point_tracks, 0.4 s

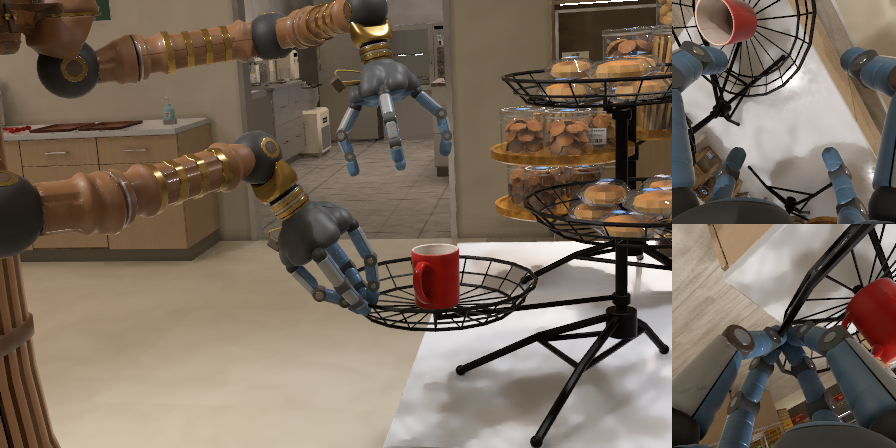R 42 122 1468, 59 80 14, 81 -56 -18, 0, tips 0 -9 179, 12 5 180, -1 11 179, -13 -3 180. L 115 -123 1699, 21 98 -4, -97 22 9, 149, tips 0 84 179, 84 0 179, 0 -84 179, -84 0 179. Camera 1446, -6 -98 -21
0: (317.0, 239.6, 1.451)
1: (356.4, 303.0, 1.470)
2: (366.7, 296.0, 1.466)
3: (0.000, -0.009, 0.179)
4: (0.012, 0.005, 0.180)
5: (-0.001, 0.011, 0.179)
6: (-0.013, -0.003, 0.180)
10: (383.5, 92.8, 1.704)
11: (352.8, 166.2, 1.706)
12: (442.6, 145.9, 1.691)
13: (0.000, 0.084, 0.179)
14: (0.084, 0.000, 0.179)
15: (0.000, -0.084, 0.179)
16: (-0.084, 0.000, 0.179)

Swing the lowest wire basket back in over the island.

0: (309.0, 229.2, 1.526)
1: (345.6, 291.3, 1.537)
2: (355.2, 285.1, 1.532)
3: (-0.001, 0.009, 0.168)
4: (-0.012, -0.002, 0.165)
5: (0.001, -0.014, 0.163)
6: (0.014, 0.004, 0.163)
10: (389.7, 114.1, 1.681)
11: (361.4, 189.4, 1.675)
12: (452.2, 165.1, 1.663)
13: (0.000, 0.085, 0.179)
14: (0.085, 0.000, 0.179)
15: (0.000, -0.085, 0.179)
16: (-0.085, 0.000, 0.179)
